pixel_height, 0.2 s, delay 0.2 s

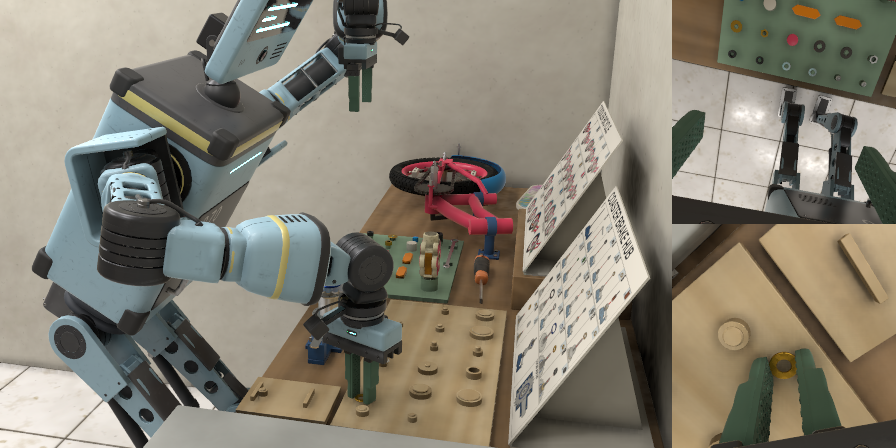R 34 606 1025, 0 100 0, -78 0 63, 18. L 50 273 1642, 0 100 0, -25 0 -97, 110. Base. Camera 627, 0 32 95, 100 1 0

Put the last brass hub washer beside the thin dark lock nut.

R357358062500500500482 L360100354 B500500500
